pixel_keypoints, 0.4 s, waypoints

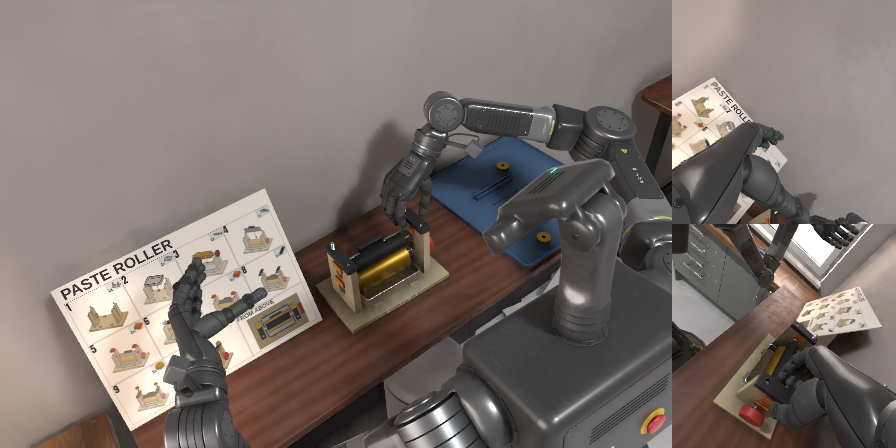R 157 -15 1222, 15 71 68, -80 49 -34, 32, tips 15 23 125, 21 71 125, 4 70 125, -12 71 122, -27 71 109. L -159 82 870, 51 -68 53, 85 31 -42, 96, tips 15 12 123, 21 -106 124, 4 -106 125, -13 -107 122, -28 -104 102. Base. Camera 1002, -11 -71 -69

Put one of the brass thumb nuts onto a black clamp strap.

R575408488590466490567487488t500497499i500503500m500504500r500504500l500505500 L337680500422604500361562500 B500500500
